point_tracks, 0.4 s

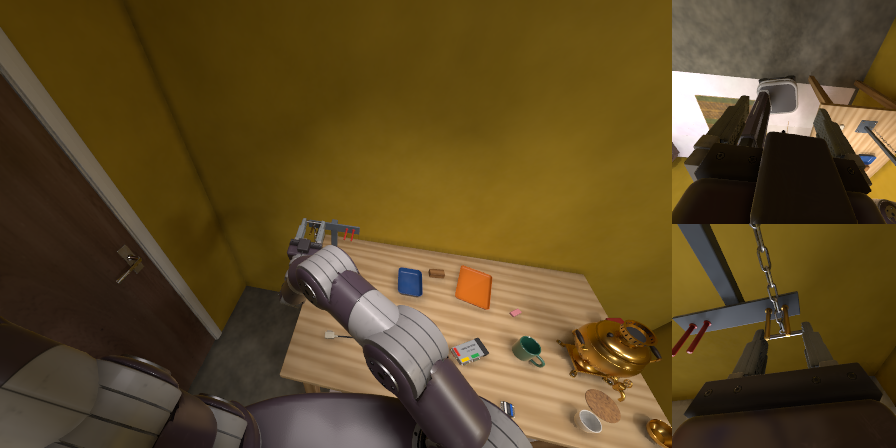R -70 3 804, 19 -82 55, -98 -15 13, 49. L -491 370 504, 0 72 70, 29 -67 69, 94. Base. Camera 1865, 0 -72 -70
0: (302.6, 258.0, 0.738)
1: (323.4, 225.6, 0.799)
2: (302.1, 222.4, 0.808)
10: (35.8, 395.8, 0.420)
11: (111.2, 379.5, 0.543)
12: (55.2, 447.7, 0.464)
base: (0.000, 0.000, 0.000)

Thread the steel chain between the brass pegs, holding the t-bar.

0: (302.6, 258.7, 0.740)
1: (321.6, 226.0, 0.802)
2: (303.6, 223.3, 0.809)
10: (35.8, 395.8, 0.420)
11: (111.2, 379.5, 0.543)
12: (55.2, 447.7, 0.465)
